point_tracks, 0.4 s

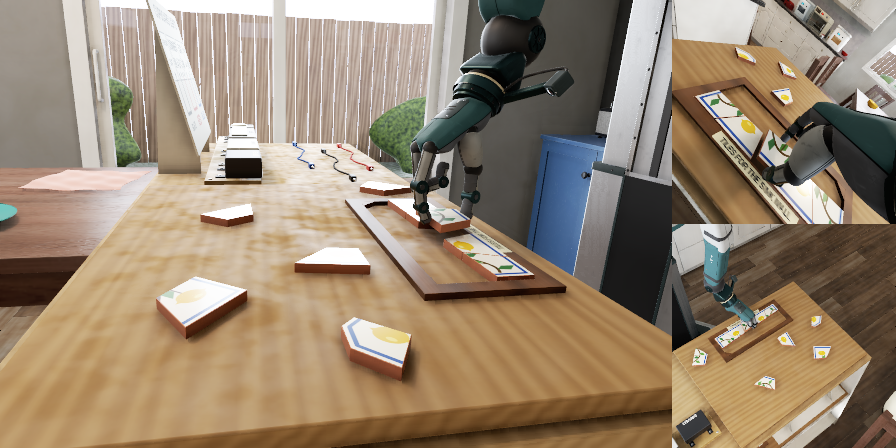R 132 -16 590, 3 99 17, -91 9 -41, 30, tips 15 14 125, 15 74 125, 7 45 67. Camera 203, 3 -96 -29
0: (444.6, 108.7, 0.570)
1: (460.2, 208.1, 0.600)
2: (426.3, 211.5, 0.580)
3: (0.015, 0.014, 0.125)
4: (0.015, 0.074, 0.125)
5: (0.007, 0.045, 0.067)

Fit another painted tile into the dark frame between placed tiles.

0: (433.7, 118.0, 0.564)
1: (453.1, 215.9, 0.595)
2: (428.5, 221.1, 0.582)
3: (0.017, 0.019, 0.124)
4: (0.016, 0.070, 0.125)
